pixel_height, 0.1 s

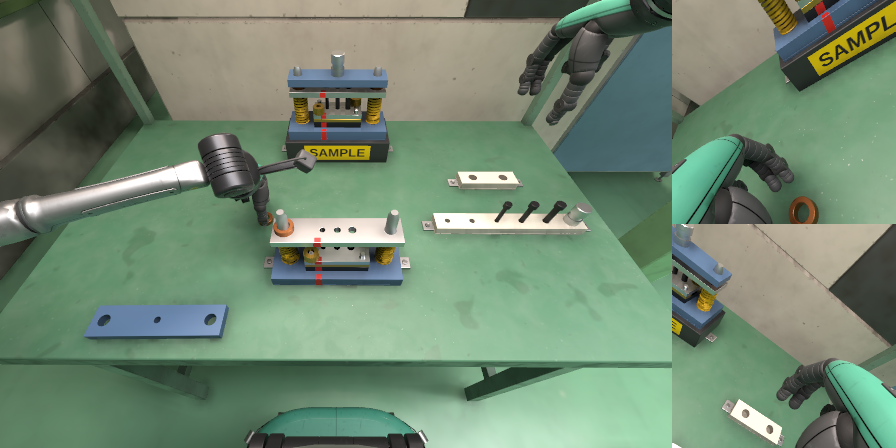R 293 202 385, 0 100 0, 1 0 100, 63, tips 15 8 125, 24 86 126, 6 86 125, -10 40 66, -22 39 59. L -148 426 377, 0 100 0, 25 0 -97, 46, tips 15 -16 124, 24 -77 126, 6 -77 125, -10 -40 66, -22 -39 59. Base. Head 0 44. Camera 465, 0 78 62, 100 0 0

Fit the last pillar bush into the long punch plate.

R542098263500500500501t500499500i500501500m500500500r500500499l500500499 L262209035499499500500t500500500m500500500r500500500l500500500 B500500500
